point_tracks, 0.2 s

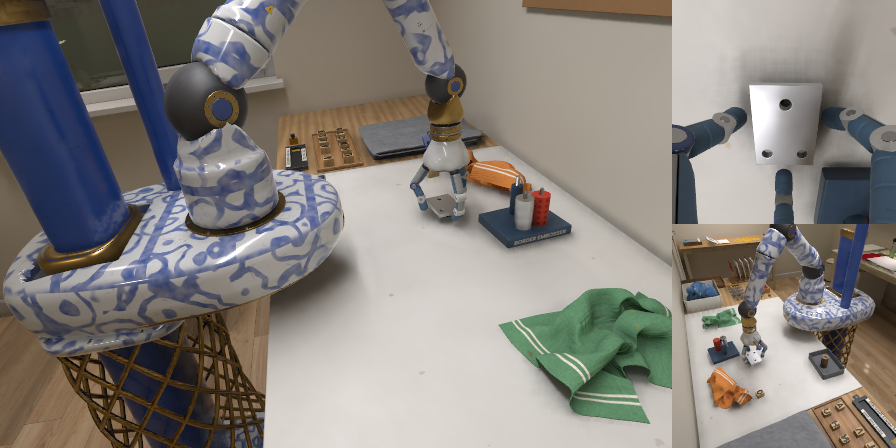R 234 -41 895, 13 87 48, 95 4 -32, 76, tips 0 -46 147, 40 23 147, -40 23 147. Base. Camera 463, -13 -86 -49
0: (444.8, 150.2, 0.838)
1: (422.3, 203.3, 0.910)
2: (468.6, 204.3, 0.880)
3: (0.000, -0.046, 0.147)
4: (0.040, 0.023, 0.147)
5: (-0.040, 0.023, 0.147)
base: (0.000, 0.000, 0.000)

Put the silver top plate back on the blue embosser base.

0: (444.8, 151.1, 0.839)
1: (422.2, 204.1, 0.912)
2: (468.7, 205.1, 0.881)
